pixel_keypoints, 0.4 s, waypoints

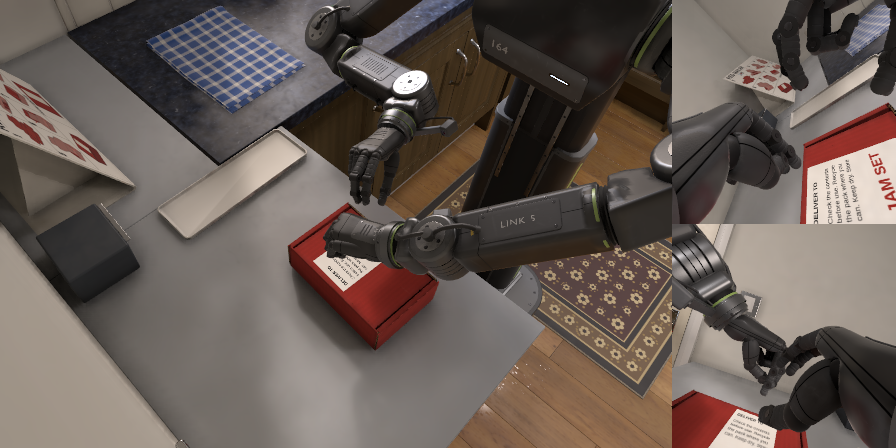R 58 -41 853, -16 98 11, -60 -1 -80, 43, tips 12 12 105, 20 68 105, 5 68 105, -9 34 55, -18 32 50. L 7 36 844, -32 40 86, 82 57 4, 0, tips 12 -48 95, 18 -35 103, 4 -39 104, -8 -35 50, -18 -34 45. Base. Camera 841, 2 -57 -82

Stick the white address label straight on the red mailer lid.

R488290515505402531480403497t500487500i500513500m500513500r500500500l500500500 L524520553503567546492557545t497502502i501500498m498502498r500499497l500500497
